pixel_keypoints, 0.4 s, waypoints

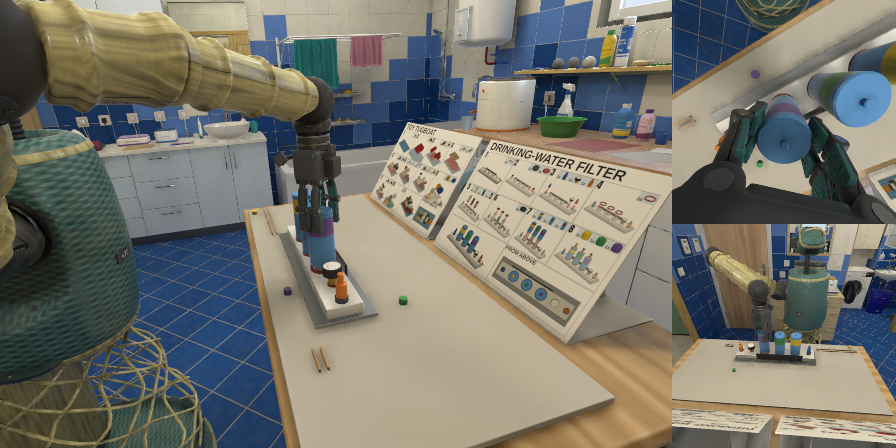R -34 -11 765, 6 93 37, 47 -36 81, 54. Base. Camera 431, -5 -93 -37

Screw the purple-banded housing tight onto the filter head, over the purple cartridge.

R478408502474501508492485495 B500500500
